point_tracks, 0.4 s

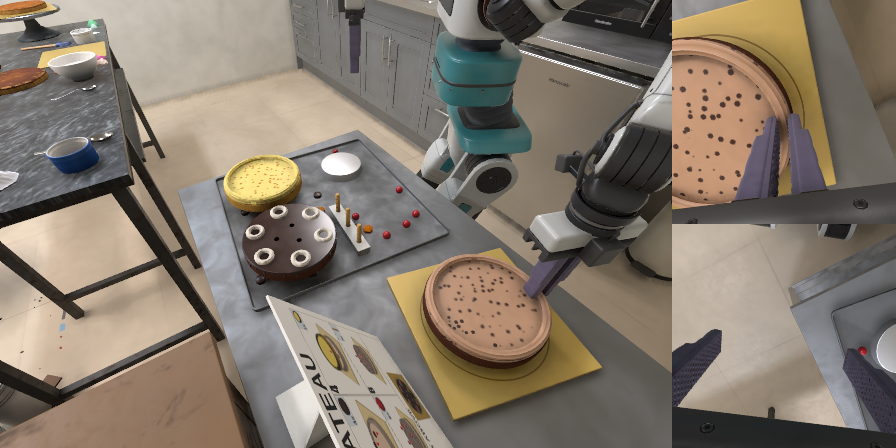R 57 -484 933, 5 70 71, -8 71 -70, 128. L 339 107 531, 4 69 73, 98 -16 10, 10. Base. Camera 545, -5 -70 -71
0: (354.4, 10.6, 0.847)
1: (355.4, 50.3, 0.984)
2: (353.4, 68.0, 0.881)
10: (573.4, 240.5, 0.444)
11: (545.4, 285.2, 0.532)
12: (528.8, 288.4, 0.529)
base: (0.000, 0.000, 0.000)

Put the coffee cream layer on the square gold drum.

0: (354.4, 10.6, 0.848)
1: (355.5, 50.2, 0.985)
2: (353.4, 67.9, 0.882)
10: (573.6, 241.3, 0.445)
11: (542.5, 287.1, 0.532)
12: (531.4, 289.2, 0.530)
